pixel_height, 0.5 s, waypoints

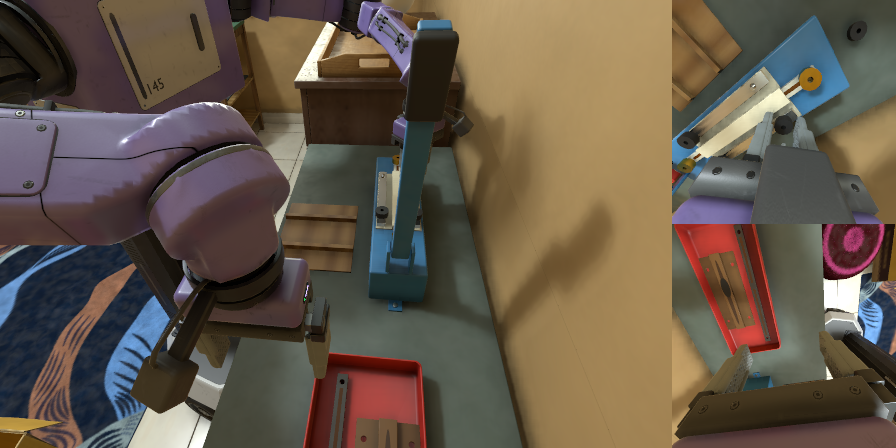R -81 328 170, 0 100 0, -99 0 12, 94. L 146 423 621, 0 100 0, 81 0 58, 32. Base. Camera 524, -3 67 74, 100 4 0

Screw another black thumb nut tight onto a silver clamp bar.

R268353196 L412171102500366500500 B500500500
